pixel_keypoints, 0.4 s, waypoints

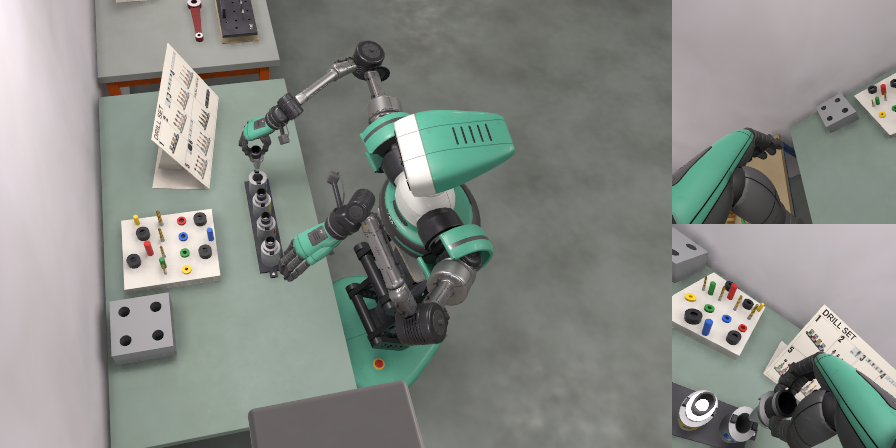R -250 -227 1994, -7 51 85, -100 0 -9, 24, tips 14 27 124, 24 66 125, 5 65 125, -10 43 56, -22 42 51. L -66 80 1467, -8 52 85, 92 -29 26, 96, tips 15 12 123, 21 -106 124, 4 -106 125, -13 -107 122, -28 -104 102. Base. Camera 1834, 8 -52 -85

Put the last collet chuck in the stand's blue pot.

R419356503425392503416392503t503520494i498491497m500490496r500500500l501499500 L473511500 B500500500
